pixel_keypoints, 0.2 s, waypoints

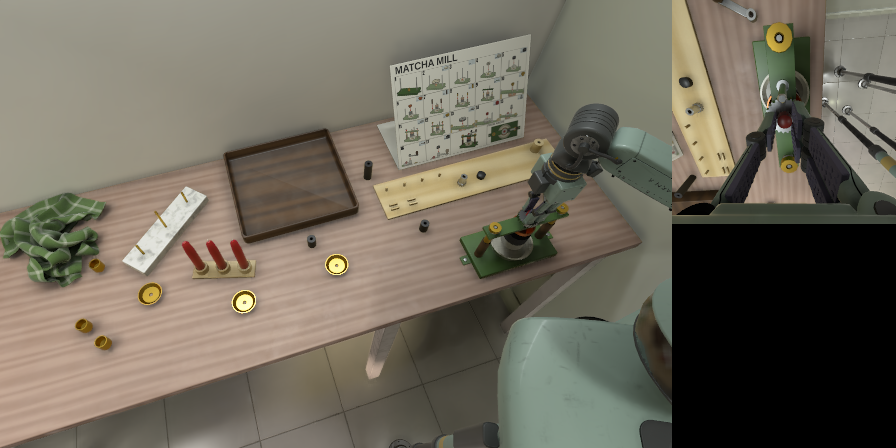R 423 -28 903, 2 50 86, 22 84 -49, 18. Base. Camera 941, -1 -51 -86

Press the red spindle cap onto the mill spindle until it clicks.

R719429502689466504699493499 B500500500
